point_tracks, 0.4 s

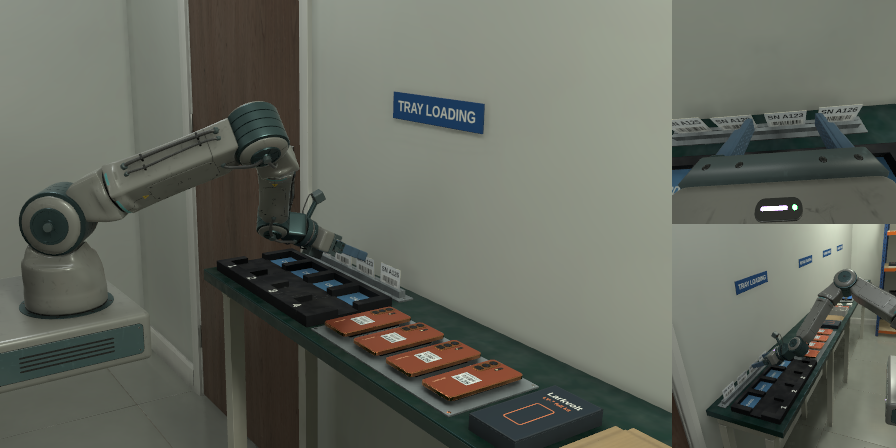R 32 61 1884, 75 31 58, 53 22 -82, 88. Base. Camera 618, 0 -97 -25
0: (309.1, 233.4, 1.815)
1: (336.4, 243.6, 1.928)
2: (361.8, 254.9, 1.840)
base: (0.000, 0.000, 0.000)

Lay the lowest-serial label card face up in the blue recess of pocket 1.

0: (322.0, 241.8, 1.837)
1: (348.7, 251.5, 1.950)
2: (373.9, 263.1, 1.861)
